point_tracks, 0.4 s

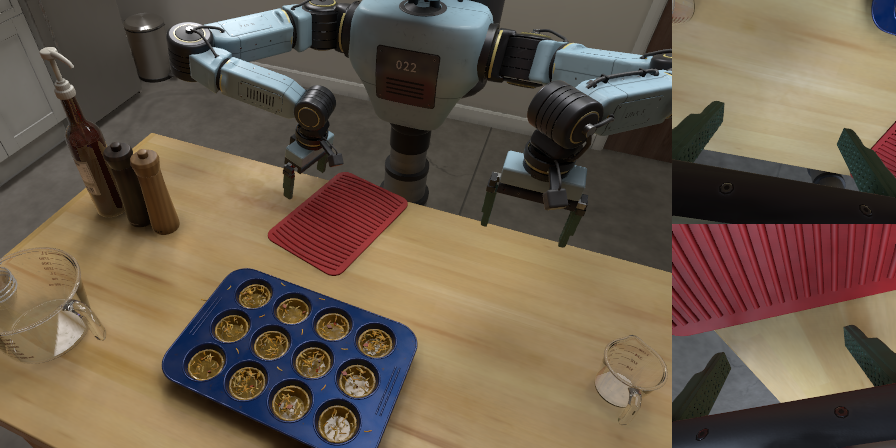R -71 -103 1187, -14 63 77, -60 56 -57, 110. L 300 6 813, 1 72 70, -92 -27 28, 110. Camera 795, -1 -72 -70
0: (309.7, 139.9, 1.095)
1: (321.6, 164.8, 1.224)
2: (285.9, 193.3, 1.150)
10: (544.4, 166.8, 0.730)
11: (482.3, 215.6, 0.832)
12: (566.0, 237.9, 0.795)

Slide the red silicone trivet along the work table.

0: (309.2, 144.3, 1.101)
1: (321.1, 168.6, 1.230)
2: (285.5, 197.2, 1.156)
10: (544.5, 166.8, 0.730)
11: (482.4, 215.6, 0.832)
12: (566.0, 237.9, 0.795)
